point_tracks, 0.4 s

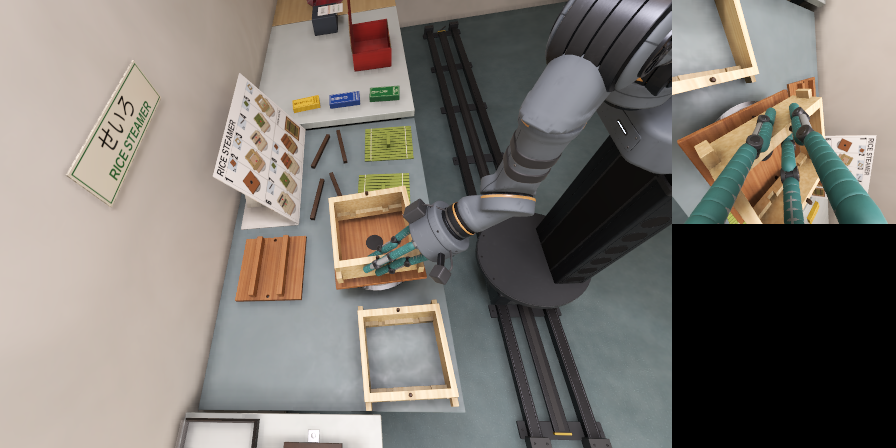R 85 90 681, -62 45 64, -63 19 -75, 26. Base. Camera 813, -16 -50 -85
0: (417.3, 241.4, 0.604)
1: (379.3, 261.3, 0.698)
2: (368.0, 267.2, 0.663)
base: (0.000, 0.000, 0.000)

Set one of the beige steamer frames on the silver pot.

0: (417.9, 241.6, 0.605)
1: (376.6, 262.7, 0.689)
2: (371.6, 265.4, 0.674)
